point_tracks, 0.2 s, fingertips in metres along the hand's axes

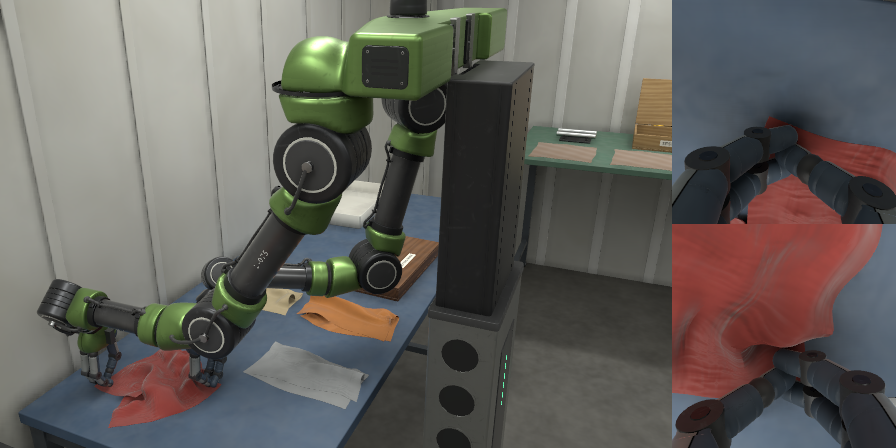R -275 337 1341, 2 92 39, 48 -35 80, 0, tips 0 -1 143, 12 1 145, -12 2 145. L -500 337 1350, 1 93 37, 38 -34 86, 0, tips 0 3 143, 12 0 145, -12 0 145. Base. Camera 1690, -1 -93 -38
0: (201.8, 331.9, 1.295)
1: (204.2, 382.0, 1.333)
2: (210.3, 376.9, 1.349)
3 thumb: (0.000, -0.001, 0.143)
4 index: (0.012, 0.001, 0.145)
5 middle: (-0.012, 0.002, 0.145)
10: (96.0, 330.5, 1.306)
11: (107.3, 375.9, 1.359)
12: (100.8, 381.1, 1.342)
13 thumb: (0.000, 0.003, 0.143)
14 index: (0.012, 0.000, 0.145)
15 middle: (-0.012, 0.000, 0.145)
base: (0.000, 0.000, 0.000)

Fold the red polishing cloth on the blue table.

0: (206.2, 330.5, 1.301)
1: (208.6, 380.4, 1.340)
2: (214.6, 375.3, 1.356)
3 thumb: (0.000, 0.015, 0.134)
4 index: (0.012, -0.012, 0.138)
5 middle: (-0.012, -0.011, 0.139)
10: (85.7, 333.3, 1.300)
11: (97.3, 378.9, 1.353)
12: (90.7, 384.0, 1.336)
13 thumb: (0.000, -0.013, 0.134)
14 index: (0.012, 0.014, 0.138)
15 middle: (-0.012, 0.013, 0.138)
